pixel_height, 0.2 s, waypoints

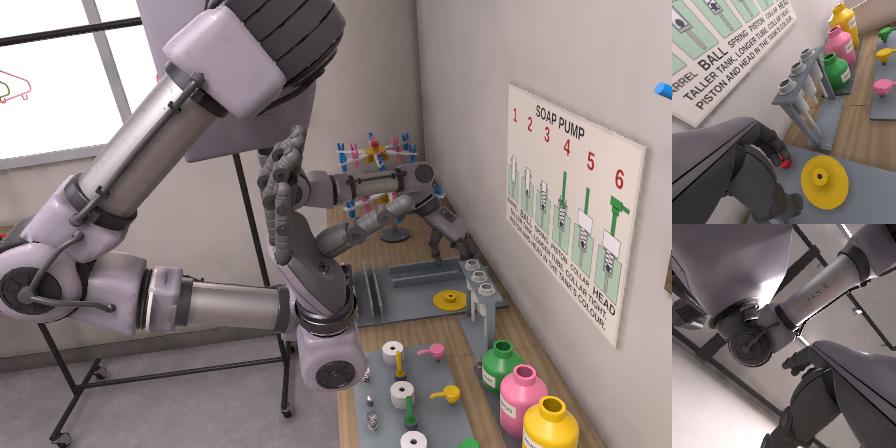R -8 154 412, 65 -75 -13, -76 -65 -7, 96, tips 15 -12 123, 26 105 124, 5 106 125, -16 106 122, -40 102 103. L 195 642 1020, 0 100 1, -81 0 59, 45, tips 15 -17 124, 23 -76 125, 5 -77 125, -11 -40 66, -27 -38 60. Base. Camera 747, -6 44 90, 99 14 0

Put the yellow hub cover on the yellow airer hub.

R349175592500500500500t500500500i500500500m500500500r500500500 L449287048500512500496t500495500i500503500m500504499r500501500l500500499 B500500500
